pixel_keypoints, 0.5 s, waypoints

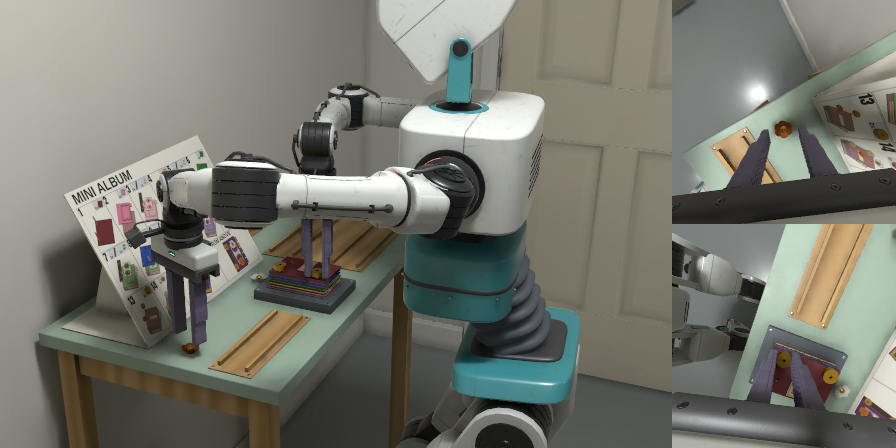R -36 88 1624, -1 93 37, -98 -8 18, 23. L -252 184 1459, -1 93 37, -71 -26 65, 46. Base. Camera 728, 0 -93 -36

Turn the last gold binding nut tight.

R481479500483572492478561508 L349563500 B500500500
